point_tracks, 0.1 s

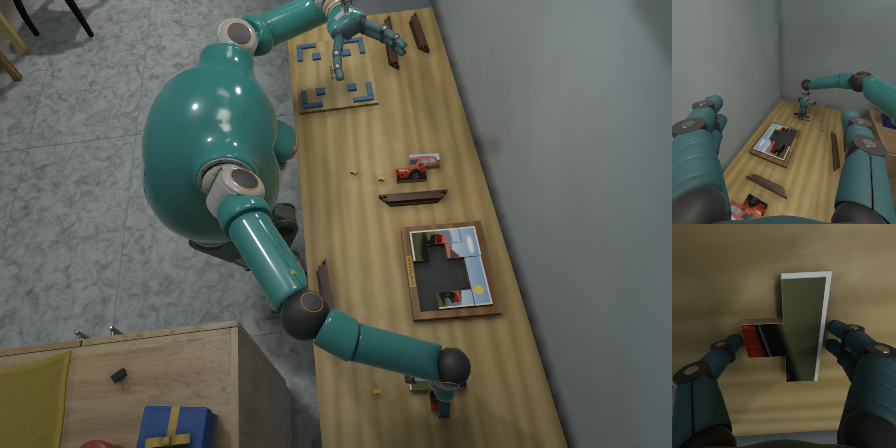R 238 385 1145, 7 47 88, -4 -88 47, 94, tips 0 -55 146, 12 55 147, -12 55 147. L 74 -352 1052, 45 83 -32, -89 44 -10, 126, tips 0 75 145, 12 -74 147, -12 -74 147. Base. Camera 1228, -7 -48 -87
0: (443.2, 377.4, 1.040)
1: (440.4, 413.2, 1.119)
2: (433.4, 362.7, 1.172)
3: (0.000, -0.055, 0.146)
4: (0.012, 0.055, 0.147)
5: (-0.012, 0.055, 0.147)
10: (343.9, 20.2, 1.091)
11: (338.9, 73.0, 1.044)
12: (399.1, 45.6, 1.059)
13: (0.000, 0.075, 0.145)
14: (0.012, -0.074, 0.147)
15: (-0.012, -0.074, 0.147)
base: (0.000, 0.000, 0.000)

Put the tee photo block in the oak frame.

0: (443.0, 377.7, 1.042)
1: (440.1, 412.0, 1.122)
2: (433.5, 364.2, 1.173)
3: (0.000, -0.053, 0.146)
4: (0.012, 0.053, 0.147)
5: (-0.012, 0.053, 0.147)
10: (344.0, 20.1, 1.091)
11: (338.8, 72.9, 1.044)
12: (399.1, 45.5, 1.059)
